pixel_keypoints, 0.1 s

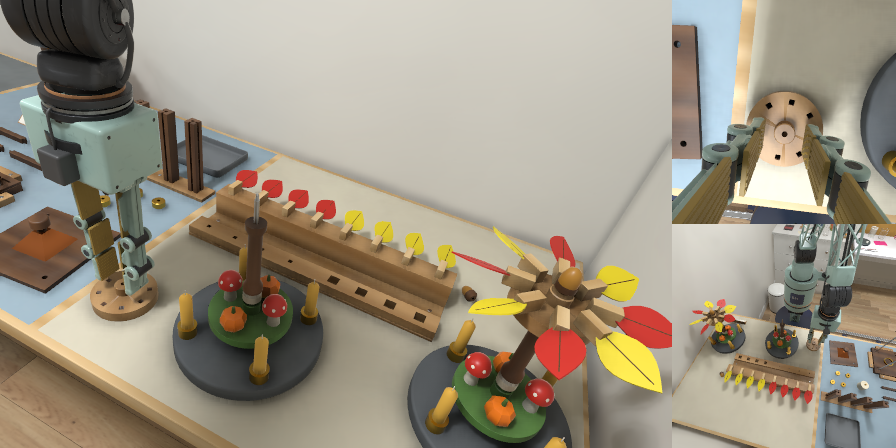R -305 63 618, -15 81 57, 90 35 -26, 42. Camera 512, 15 -80 -58

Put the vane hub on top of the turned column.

R274472515
